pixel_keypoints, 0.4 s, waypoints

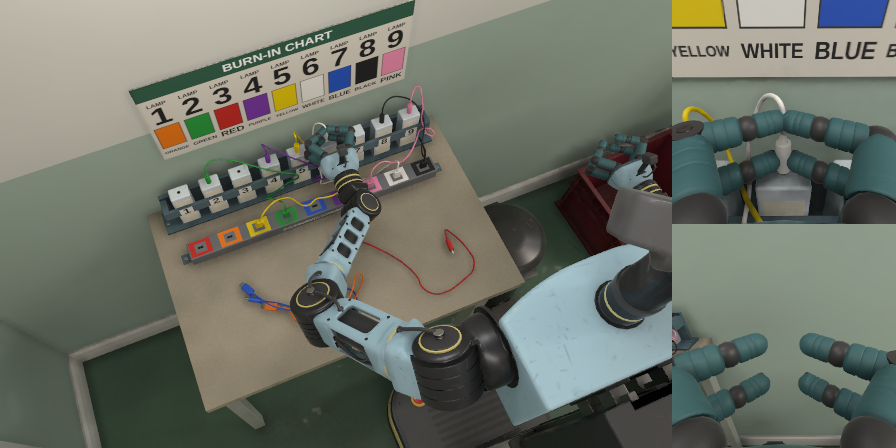R 585 -183 1333, -37 -81 46, 93 -35 14, 21, tips 19 -19 109, 19 19 109, -19 19 109, -19 -19 109. L -28 -216 1373, -37 -85 37, 93 -34 15, 0, tips 19 5 108, 19 -6 108, -19 -10 107, -19 10 107. Base. Camera 2125, -1 -41 -91

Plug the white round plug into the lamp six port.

R796436501755378501772368501i500500500m500500500r500500500 L506423506492355506481362506t500492494i500511491m500512491r500488491 B500500500
